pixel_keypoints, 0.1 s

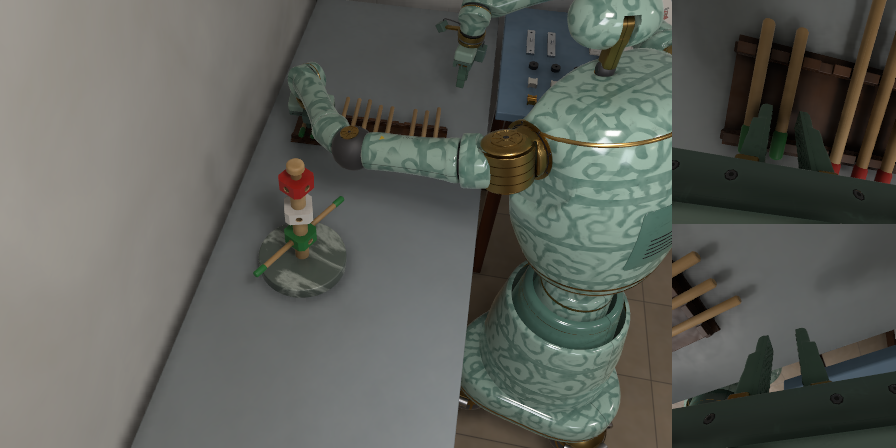R 340 -390 1786, -2 64 77, 38 -71 59, 25. L -55 -268 1768, 7 35 93, 98 14 -13, 25. Base. Camera 1232, -1 -63 -77

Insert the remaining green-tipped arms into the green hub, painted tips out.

R632227500 L474318505487355504471352504 B500500500
